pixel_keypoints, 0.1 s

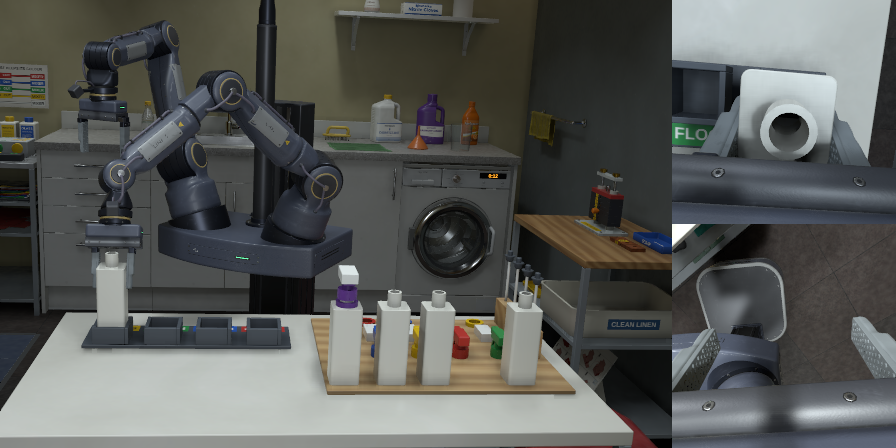R -566 -181 1959, -4 97 22, -91 -13 39, 110. L -463 122 1666, 0 99 -13, -99 -2 -11, 56. Base. Camera 635, 5 -97 -22

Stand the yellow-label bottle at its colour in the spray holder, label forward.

R268314500 L280505501260590501294590501 B500500500
